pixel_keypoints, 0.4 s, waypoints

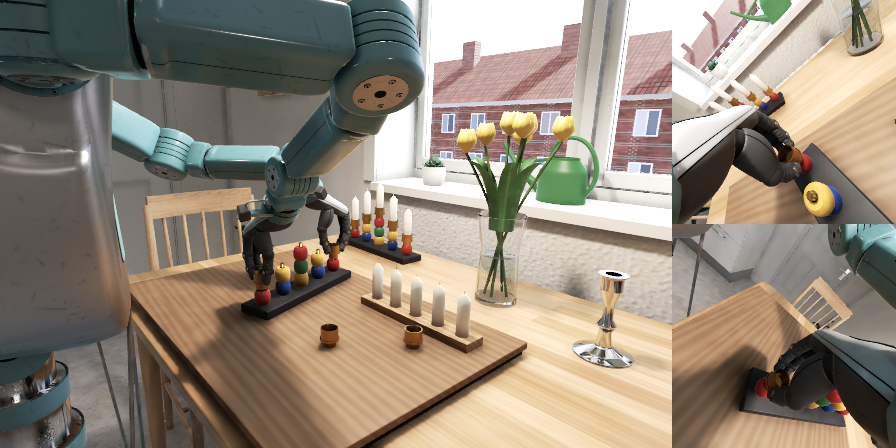R -140 94 812, 0 97 23, -55 -19 81, 22, tips 15 27 124, 24 64 125, 7 64 125. L -5 52 996, 1 97 23, -69 17 -70, 23, tips 16 -27 124, 24 -64 126, 7 -65 125. Base. Camera 374, 0 -97 -23

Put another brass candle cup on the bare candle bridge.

R422482501425580505425573495t501506499i499497499m500495499 L497456501491534511502532490t500488498i499506498m500504498 B500500500
